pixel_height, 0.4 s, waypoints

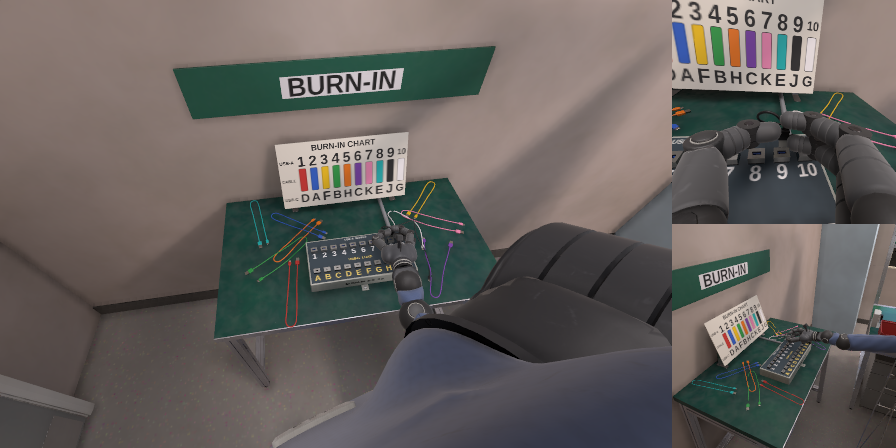R 195 848 674, -2 29 96, 100 -4 3, 2, tips 0 -15 159, 15 5 161, -15 15 161. Base. Head -35 50. Camera 952, 0 77 64, 100 0 0

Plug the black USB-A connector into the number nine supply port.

R390230103500500500498t500509495i500493495m500492497 B500500500 E501500
